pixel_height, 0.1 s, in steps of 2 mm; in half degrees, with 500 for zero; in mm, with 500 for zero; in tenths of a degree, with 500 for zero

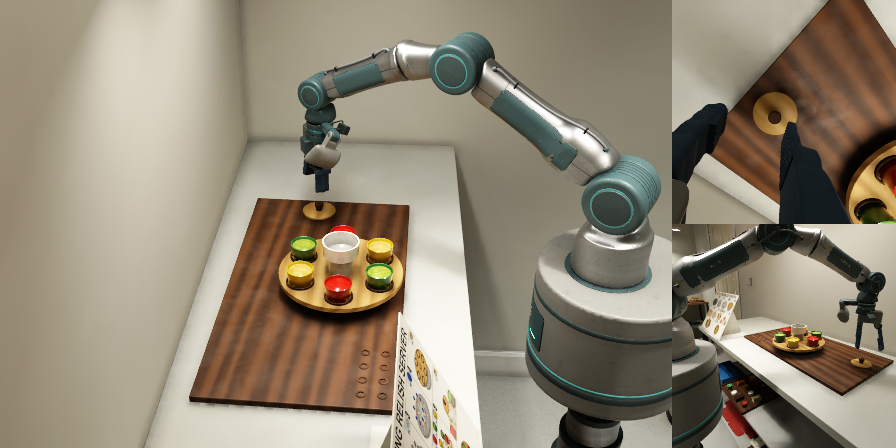R -40 1064 1878, 1 100 -1, 38 -1 -93, 67. Base. Camera 2026, 0 53 85, 100 0 0

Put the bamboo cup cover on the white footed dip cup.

R320191472501501501500 B500500500
